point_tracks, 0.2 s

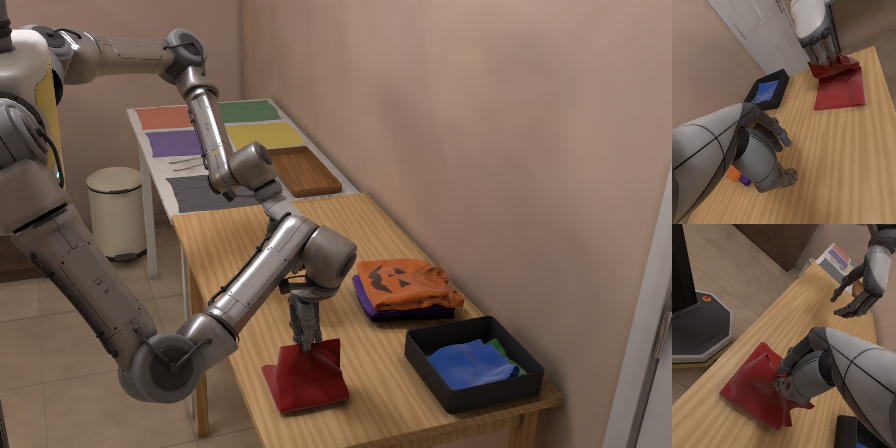R -56 227 1467, 4 96 26, -38 -22 90, 0, tips 18 46 133, 24 60 135, 6 59 134, -11 55 131. L -106 86 1705, -4 90 44, -84 -26 47, 35, tips 14 -25 134, 25 -76 135, 6 -76 135, -11 -77 131. Base. Camera 1747, 4 -90 -44
0: (301.9, 283.4, 1.435)
1: (307.3, 345.4, 1.458)
2: (303.6, 341.5, 1.476)
3: (0.018, 0.046, 0.133)
4: (0.024, 0.060, 0.135)
5: (0.006, 0.059, 0.134)
6: (-0.011, 0.055, 0.131)
10: (287.2, 212.6, 1.652)
11: (276.6, 258.4, 1.718)
12: (296.9, 265.6, 1.692)
13: (0.014, -0.025, 0.134)
14: (0.025, -0.076, 0.135)
15: (0.006, -0.076, 0.135)
16: (-0.011, -0.077, 0.131)
base: (0.000, 0.000, 0.000)

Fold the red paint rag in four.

0: (298.6, 282.2, 1.456)
1: (305.2, 344.2, 1.473)
2: (301.5, 340.9, 1.491)
3: (0.019, 0.060, 0.127)
4: (0.023, 0.049, 0.131)
5: (0.006, 0.055, 0.133)
6: (-0.011, 0.055, 0.132)
10: (287.2, 212.7, 1.653)
11: (276.6, 258.4, 1.718)
12: (297.0, 265.6, 1.693)
13: (0.014, -0.026, 0.134)
15: (0.006, -0.077, 0.135)
